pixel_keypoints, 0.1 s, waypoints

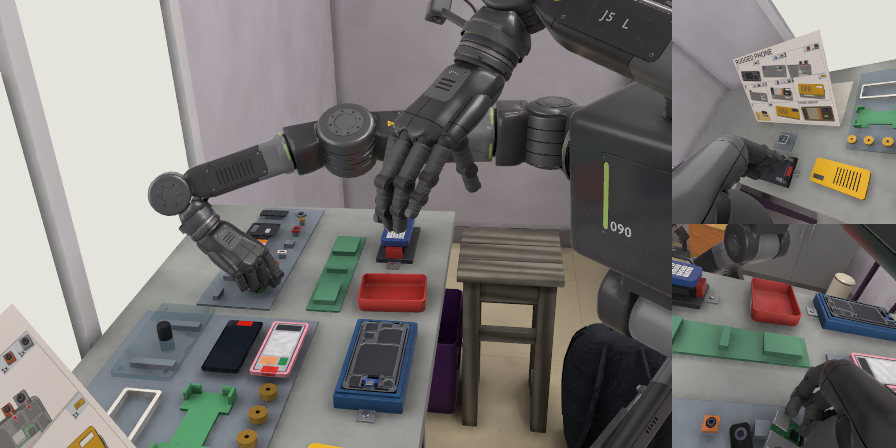R -130 103 1257, 24 72 66, 82 22 -53, 17, tips 17 24 107, 17 68 109, 6 44 70, -9 40 62, -21 39 56. L 98 -28 752, 7 89 45, 84 -30 46, 96, tips 15 12 123, 21 -106 124, 4 -106 125, -13 -107 122, -28 -104 102. Base. Camera 660, -7 -89 -45

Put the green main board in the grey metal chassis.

R411484506419569490428574496t500507498i501492497m500500495r500501496l500500497 L591290500634435500548482500 B500500500
